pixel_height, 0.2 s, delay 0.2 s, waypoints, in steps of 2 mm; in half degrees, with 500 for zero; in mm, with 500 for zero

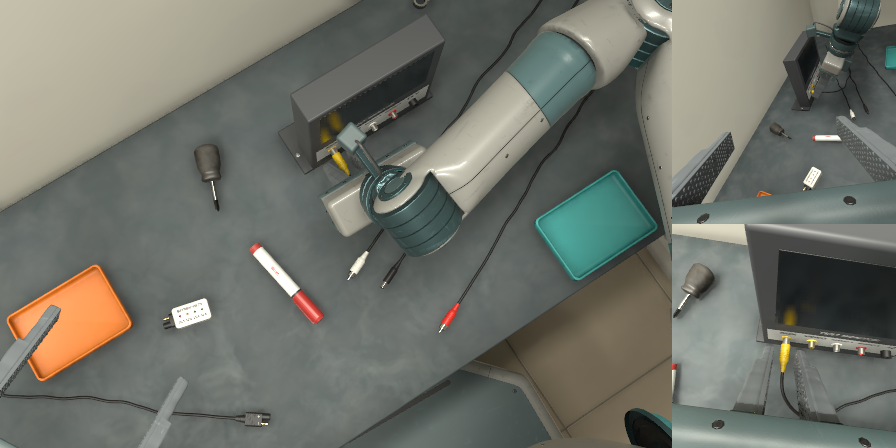R 12 954 275, -27 86 43, 85 0 53, 26. L -214 733 21, 34 48 81, 85 21 -48, 128. Camera 1865, 0 98 20, 100 0 0

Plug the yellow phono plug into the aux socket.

R360173490501500500525 L112356566500500500500
